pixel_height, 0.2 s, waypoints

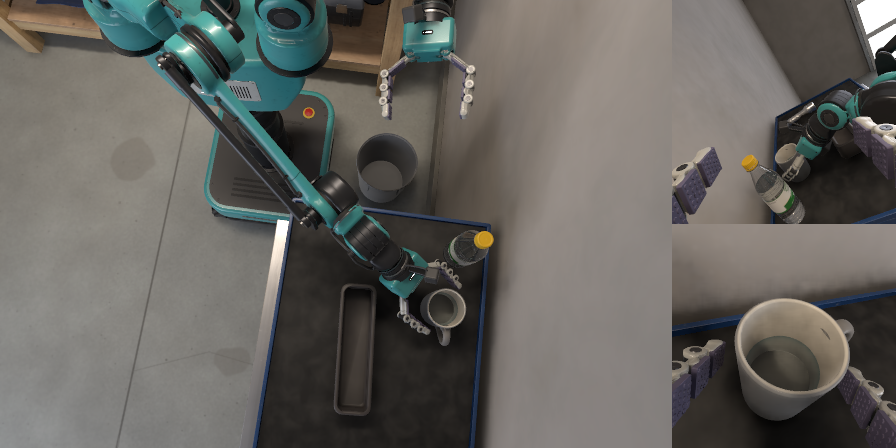R 218 1010 21, 64 60 -48, -60 0 -80, 104. L 147 744 329, -8 14 -99, -94 31 12, 116. Camera 1067, 0 98 19, 100 0 0

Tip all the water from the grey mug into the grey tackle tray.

R440307050 L423117323500500500500
